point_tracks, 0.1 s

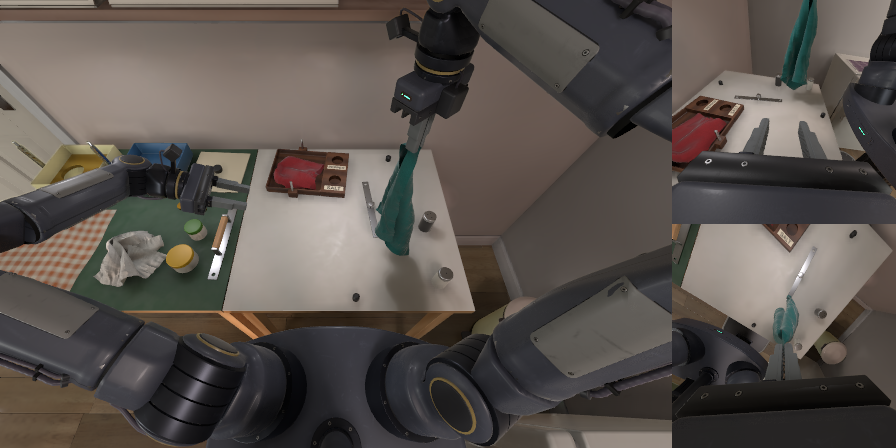R 135 -138 464, 0 54 84, 78 -53 34, 2. L -221 -64 647, 93 17 32, 5 82 -58, 42. Base. Head 0 57. Camera 718, 0 -54 -84
0: (436.4, 70.4, 0.363)
1: (410.0, 144.5, 0.460)
2: (418.6, 139.1, 0.468)
10: (186.1, 185.3, 0.609)
11: (240.0, 206.3, 0.629)
12: (243.9, 186.6, 0.665)
base: (0.000, 0.000, 0.000)
head: (-0.001, 0.994)

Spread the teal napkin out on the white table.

0: (430.7, 52.8, 0.348)
1: (405.8, 133.6, 0.445)
2: (412.6, 127.7, 0.453)
10: (184.6, 187.9, 0.602)
11: (238.7, 209.7, 0.620)
12: (243.4, 188.9, 0.654)
head: (0.001, 0.993)
